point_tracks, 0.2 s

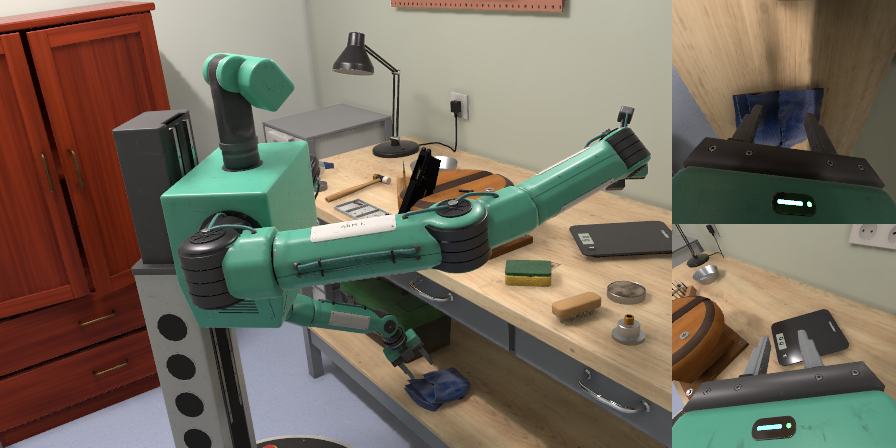R 562 -100 1422, 26 12 96, 97 -1 -26, 40. L 256 438 2103, 58 71 41, 79 -62 -4, 61. Camera 1536, -11 -92 -38
0: (615.3, 162.5, 1.307)
1: (592.3, 175.0, 1.429)
2: (623.3, 174.2, 1.414)
10: (397.7, 341.5, 2.053)
11: (429.5, 358.5, 2.101)
12: (408.4, 374.7, 2.104)

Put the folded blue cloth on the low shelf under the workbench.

0: (615.3, 162.4, 1.307)
1: (592.2, 174.9, 1.429)
2: (623.3, 174.1, 1.414)
10: (397.9, 341.5, 2.053)
11: (429.7, 358.5, 2.101)
12: (408.5, 374.7, 2.104)
